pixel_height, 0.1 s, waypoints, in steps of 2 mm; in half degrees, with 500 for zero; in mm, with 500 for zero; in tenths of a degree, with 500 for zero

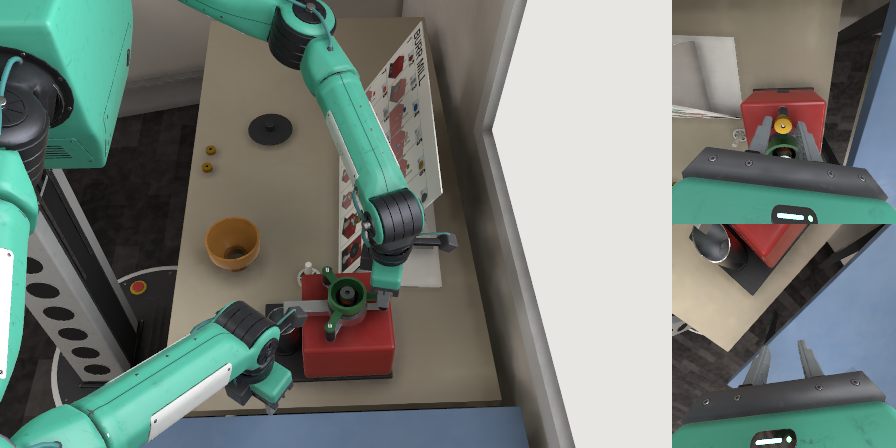R -118 965 392, 0 100 -1, 83 0 -55, 41. L 88 959 585, 0 100 0, -16 0 -99, 35. Base. Camera 1887, 0 79 61, 100 0 0

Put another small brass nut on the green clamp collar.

R258397461501500500500 L384287469500499501500 B500500500
